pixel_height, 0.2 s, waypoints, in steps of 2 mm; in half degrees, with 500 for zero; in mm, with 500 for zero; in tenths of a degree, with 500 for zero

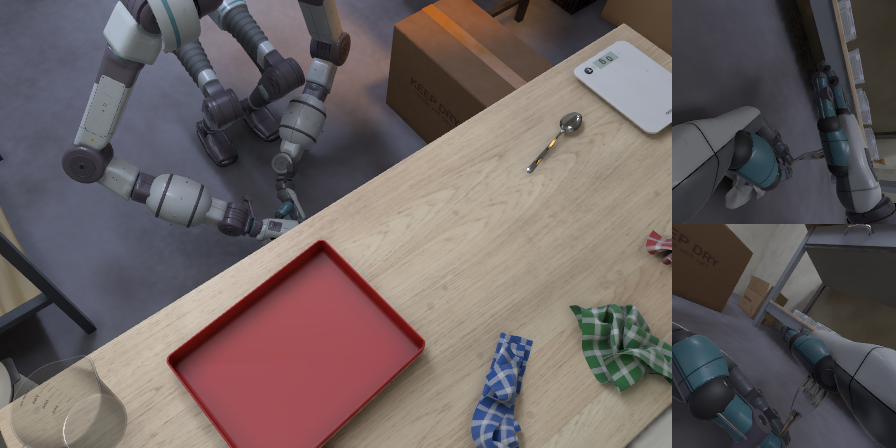R -109 1676 891, 46 89 -8, 87 -47 -15, 35, tips 72 128 91, 37 177 119, 7 190 126. L -192 1680 925, -49 3 -87, -74 -54 40, 0, tips 22 -48 153, 31 -65 154, 6 -66 154. Base. Camera 1790, 0 87 50, 100 0 0

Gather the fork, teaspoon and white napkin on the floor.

R302244055500500499499t500500500i500500500 L277235056500500500500t505471488i498524488m501508496 B500500500
